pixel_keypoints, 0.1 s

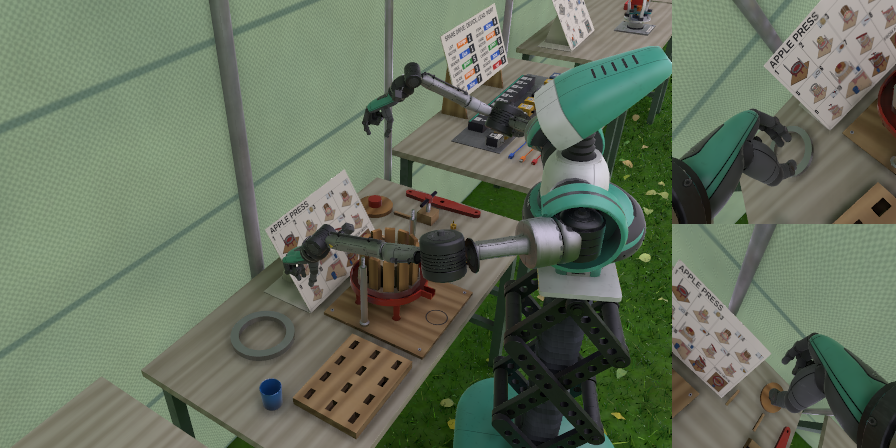R 133 -292 1978, 4 82 57, -93 -17 32, 27, tips 16 18 124, 15 77 125, 6 43 74, -10 40 66, -21 39 59. L -82 149 1696, 4 82 57, 65 41 -64, 28, tips 15 -25 124, 24 -68 125, 7 -68 125, -10 -40 66, -21 -39 59. Base. Camera 1309, -4 -82 -57

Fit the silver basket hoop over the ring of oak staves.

R539319506546372506534369505t500500500i500500500m500500500r500500500l500500500 L467536507477595505464581508t500500500i500500500m500500500r500500499l500499499 B500500500
